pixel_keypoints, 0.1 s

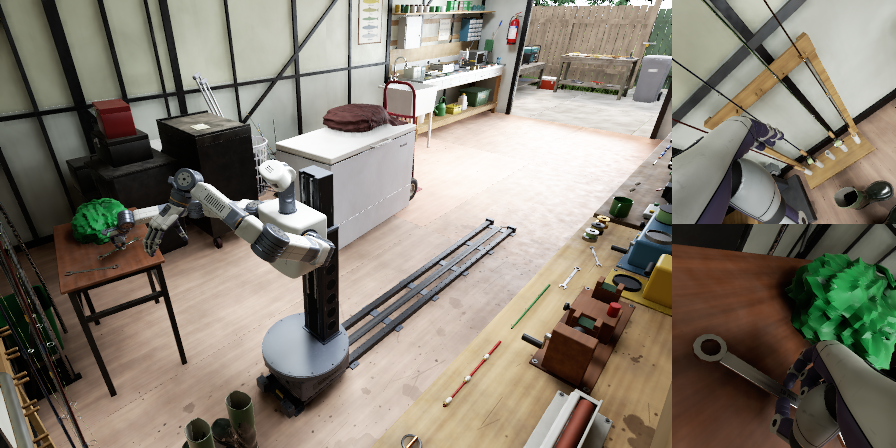R -1089 126 1989, -2 87 50, -85 -28 45, 4, tips 17 35 106, 18 62 108, 6 45 63, -10 43 56, -22 42 51. L -545 64 1274, 1 88 48, 73 -33 59, 96, tips 15 12 123, 21 -106 124, 4 -106 125, -13 -107 122, -28 -104 102. Base. Camera 1792, -1 -88 -48

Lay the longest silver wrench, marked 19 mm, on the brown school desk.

R279506501285537503285537499t501511494i502490495m500499500r500499500l501500500 L324479500 B500500500
